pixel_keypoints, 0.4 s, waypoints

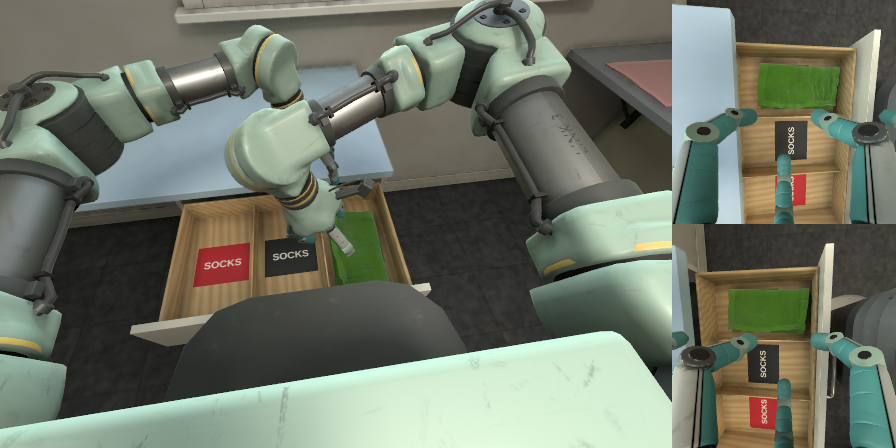R -8 16 505, 29 40 87, -35 89 -30, 69, tips 0 -43 147, 37 21 147, -37 21 146. L -30 -117 593, 32 57 76, 59 51 -63, 69, tips 0 43 147, 37 -21 147, -37 -21 147. Base. Head -8 56. Camera 1364, 0 -55 -83

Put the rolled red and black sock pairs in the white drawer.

R470466501503478502485545499t500500500i500500500m500500500 L463352501498433497474408504t500501500i500500500m500500500 B496580499 E499500
